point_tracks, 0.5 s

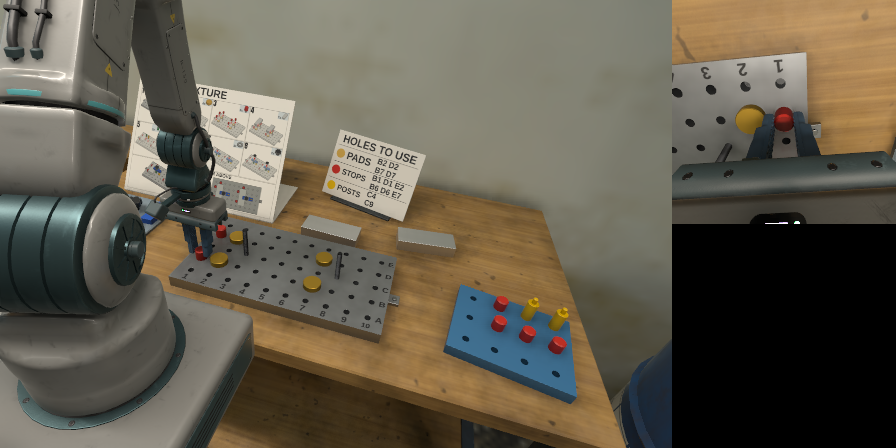R -276 49 753, -10 80 59, -96 -23 16, 22. Base. Camera 552, 9 -81 -58
0: (191.7, 197.0, 0.682)
1: (208.7, 249.4, 0.749)
2: (190.2, 244.5, 0.756)
base: (0.000, 0.000, 0.000)

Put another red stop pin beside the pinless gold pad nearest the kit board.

0: (191.9, 197.5, 0.683)
1: (211.9, 250.7, 0.749)
2: (187.2, 244.0, 0.758)
